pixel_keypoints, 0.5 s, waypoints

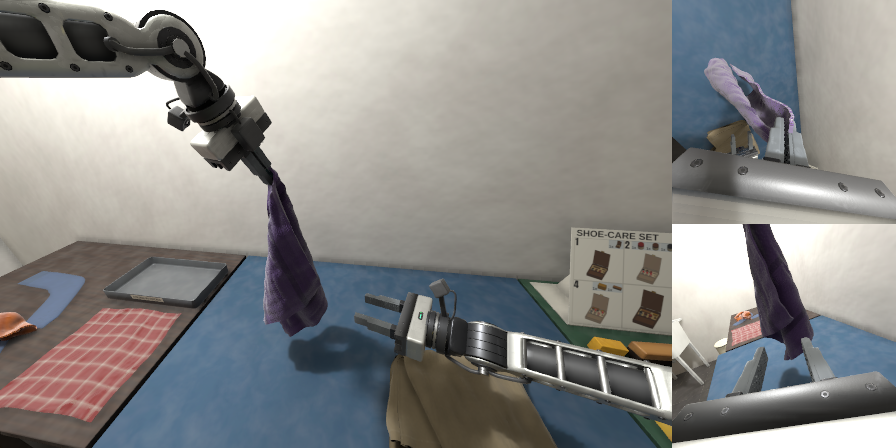R 62 176 464, -88 -12 46, 47 -42 78, 47. L -127 -90 420, 31 53 79, 46 -81 36, 3. Base. Head -2 28. Camera 1384, 0 -88 -47

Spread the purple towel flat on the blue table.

R586650503518646486528609491 L380342512433424487426433496
